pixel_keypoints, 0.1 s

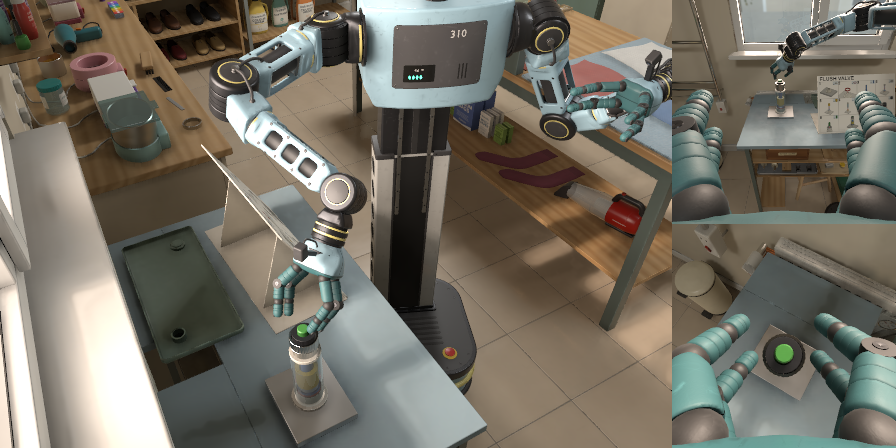R -61 157 980, -34 94 6, -85 -33 42, 52, tips 19 -36 133, 19 33 133, -19 32 133, -19 -33 133. L 508 -213 1100, -88 38 -29, -46 -55 69, 112, tips 19 66 131, 19 -66 131, -19 -66 131, -19 66 131. Base. Camera 1015, -3 -76 -65

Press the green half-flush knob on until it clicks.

R489535503488649499444617508t500491499i500512498m500512498r500488498 L806305500736313500789356500 B500500500
